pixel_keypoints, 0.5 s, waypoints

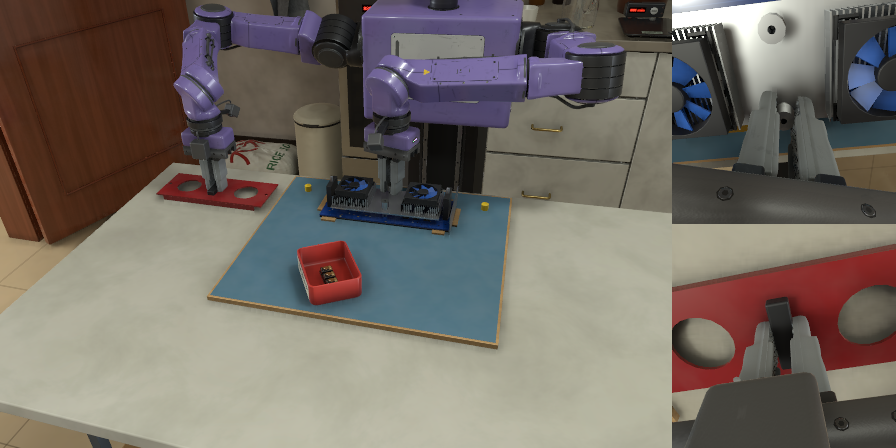R -253 -86 1230, 5 84 54, -95 -12 28, 15. L 108 -75 1139, 5 84 54, -83 -27 49, 14. Base. Camera 610, -5 -84 -54

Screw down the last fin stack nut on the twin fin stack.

R371360500385438502376437499 L555357500555437500552444502 B500500500
